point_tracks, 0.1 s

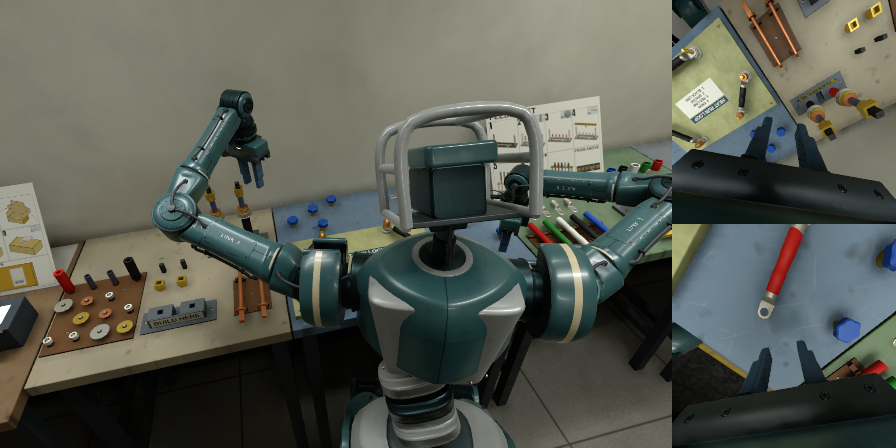R 470 52 1132, 6 78 62, 35 -60 72, 36. L -217 -114 1062, 6 79 61, -84 -29 46, 33. Base. Camera 822, -6 -78 -62
0: (511.6, 207.2, 1.057)
1: (501.9, 248.0, 1.112)
2: (503.0, 235.4, 1.152)
10: (243.3, 138.0, 0.989)
11: (245.1, 177.4, 1.074)
12: (260.1, 182.3, 1.050)
base: (0.000, 0.000, 0.000)

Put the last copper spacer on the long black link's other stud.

0: (511.5, 207.1, 1.057)
1: (501.8, 247.9, 1.112)
2: (502.9, 235.3, 1.152)
10: (243.2, 138.1, 0.989)
11: (245.0, 177.5, 1.074)
12: (260.0, 182.3, 1.050)
base: (0.000, -0.001, 0.011)
